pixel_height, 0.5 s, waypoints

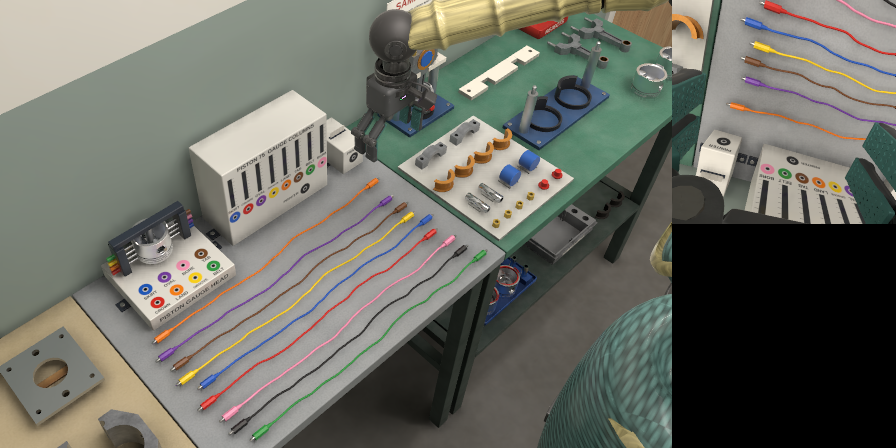R 102 928 1034, 1 100 0, -72 1 -70, 112. Camera 1174, 0 75 66, 100 0 0

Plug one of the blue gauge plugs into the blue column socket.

R397166175502562498501
